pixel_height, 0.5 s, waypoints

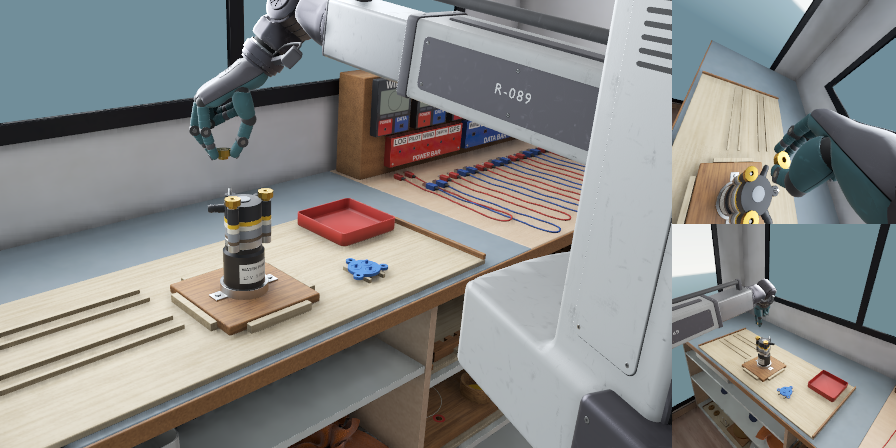R -158 299 1008, 1 100 0, -99 1 -15, 17, tips 14 32 122, 24 62 122, 6 65 123, -8 28 64, -17 31 56. Base. Camera 572, 1 38 92, 100 -3 0

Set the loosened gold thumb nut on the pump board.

R211205217501566500485t502513496i499495499m500491497r500500499l500500501 B499500500
